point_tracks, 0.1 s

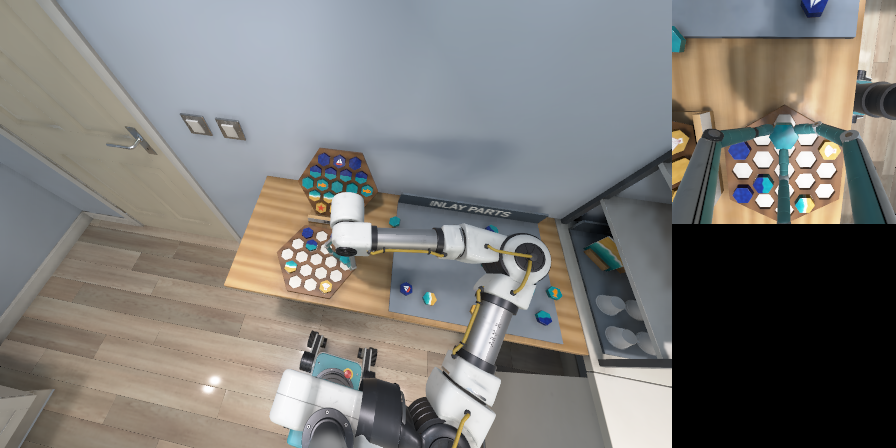R 33 112 849, 2 48 88, -65 67 -35, 35, tips 0 -24 199, 21 12 199, -20 11 199. Base. Camera 879, 0 -47 -88
0: (345.4, 241.5, 0.743)
1: (350.0, 250.5, 0.858)
2: (339.6, 262.4, 0.839)
3: (0.000, -0.024, 0.199)
4: (0.021, 0.012, 0.199)
5: (-0.020, 0.011, 0.199)
base: (0.000, 0.000, 0.000)

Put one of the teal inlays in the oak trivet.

0: (329.6, 240.2, 0.753)
1: (334.6, 250.7, 0.865)
2: (326.7, 259.3, 0.851)
3: (0.000, -0.015, 0.197)
4: (0.007, 0.004, 0.195)
5: (-0.006, 0.004, 0.195)
